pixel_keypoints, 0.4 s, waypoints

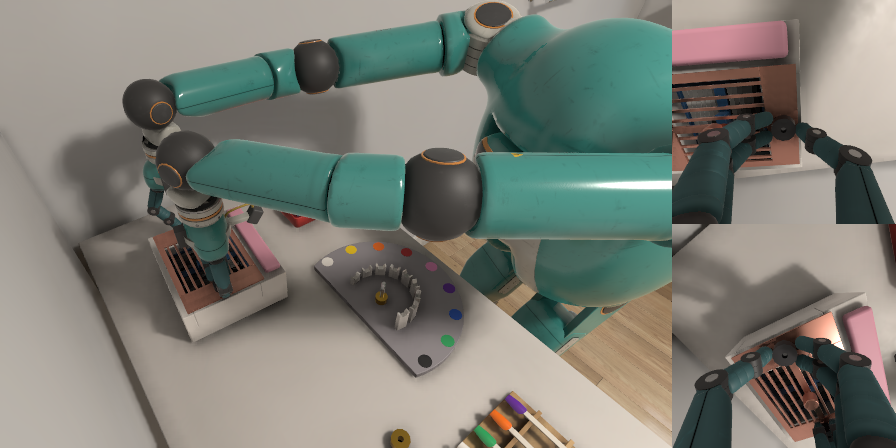R -273 -4 763, -1 72 69, 99 -11 13, 24, tips 0 -21 145, 12 20 146, -12 20 146. L -185 91 665, -2 72 70, 43 64 -64, 24, tips 0 21 146, 12 -20 147, -12 -20 147. Base. Camera 629, 2 -72 -69

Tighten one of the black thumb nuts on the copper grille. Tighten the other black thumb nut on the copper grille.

R335416498341499496363491502t500503499i500493500m500497500 L370504500388591509381574492t500489496i500510497m500509497 B500500500
